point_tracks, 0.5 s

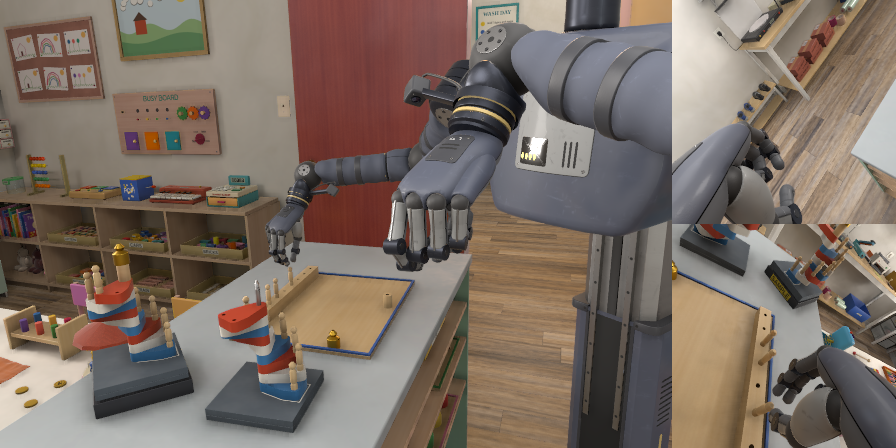R -119 88 1347, 6 96 26, -66 23 -71, 13, tips 16 34 123, 23 62 125, 6 61 124, -10 40 65, -21 39 58. L 92 45 526, 5 96 27, 74 -21 63, 9, tips 18 -30 106, 18 -64 107, 7 -44 74, -10 -40 66, -22 -39 59. Base. Camera 541, -5 -96 -26
0: (284.3, 211.9, 1.315)
1: (292.7, 256.1, 1.358)
2: (283.4, 259.7, 1.335)
3: (0.016, 0.034, 0.123)
4: (0.023, 0.062, 0.125)
5: (0.006, 0.061, 0.124)
6: (-0.010, 0.040, 0.065)
7: (-0.021, 0.039, 0.058)
10: (428.1, 147.5, 0.494)
11: (437.6, 265.1, 0.536)
12: (419.0, 273.0, 0.517)
13: (0.018, -0.030, 0.106)
14: (0.018, -0.064, 0.107)
15: (0.007, -0.044, 0.074)
16: (-0.010, -0.040, 0.066)
17: (-0.022, -0.039, 0.059)
base: (0.000, 0.000, 0.000)

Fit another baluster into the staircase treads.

0: (284.2, 212.3, 1.315)
1: (293.5, 256.1, 1.361)
2: (282.2, 260.5, 1.332)
3: (0.015, 0.029, 0.124)
4: (0.024, 0.064, 0.125)
5: (0.006, 0.064, 0.125)
6: (-0.010, 0.040, 0.066)
7: (-0.021, 0.040, 0.059)
10: (428.6, 147.2, 0.494)
11: (438.2, 264.8, 0.535)
12: (419.4, 272.8, 0.517)
13: (0.018, -0.029, 0.106)
17: (-0.021, -0.040, 0.059)
